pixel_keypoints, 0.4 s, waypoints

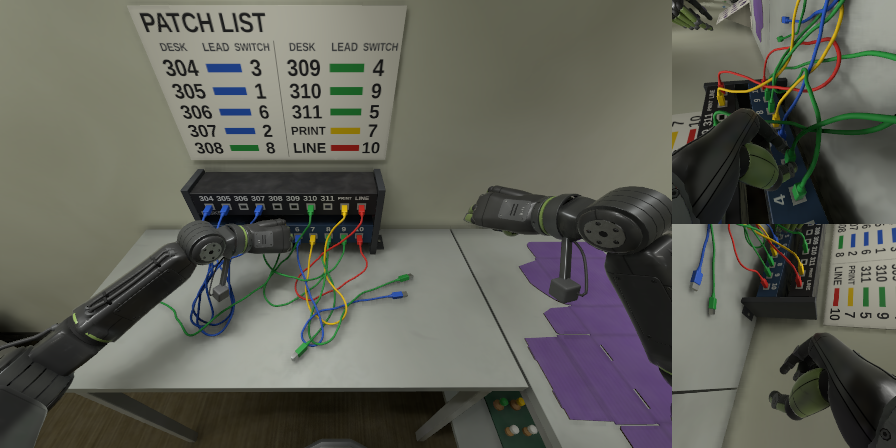R 309 -1 519, 33 11 94, -89 -31 35, 15, tips 15 26 124, 15 68 125, 6 43 75, -10 40 66, -21 39 60. L -141 45 654, -1 -1 100, -100 2 -1, 2, tips 16 -33 124, 16 -57 126, 7 -44 66, -10 -42 59, -22 -41 53. Base. Head 0 42. Camera 1351, 0 -75 -66

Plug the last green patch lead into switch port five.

R664486498t500500500i500499501m500500500r500500500l500500499 L434525513442519511448519511t501480493i503519492m500499497r500498497l500499498 B500500500
